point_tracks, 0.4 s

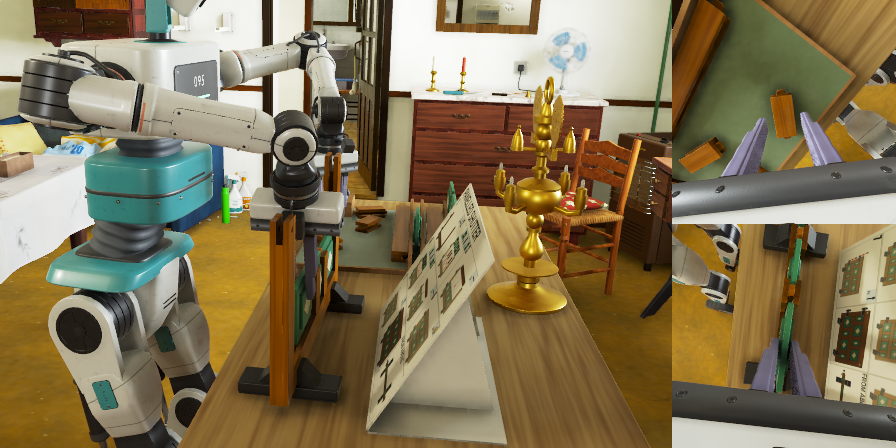R -53 100 1094, 2 83 55, 99 7 -13, 17. L -18 -5 1650, -3 96 29, -81 15 -57, 52. Base. Camera 546, 3 -96 -29
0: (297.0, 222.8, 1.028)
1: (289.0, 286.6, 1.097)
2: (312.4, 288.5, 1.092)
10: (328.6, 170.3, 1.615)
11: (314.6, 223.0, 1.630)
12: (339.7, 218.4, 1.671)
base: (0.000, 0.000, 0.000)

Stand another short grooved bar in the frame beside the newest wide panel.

0: (297.7, 227.4, 1.040)
1: (294.8, 290.8, 1.107)
2: (307.7, 291.8, 1.104)
10: (328.1, 186.4, 1.626)
11: (314.2, 238.6, 1.640)
12: (339.1, 233.6, 1.681)
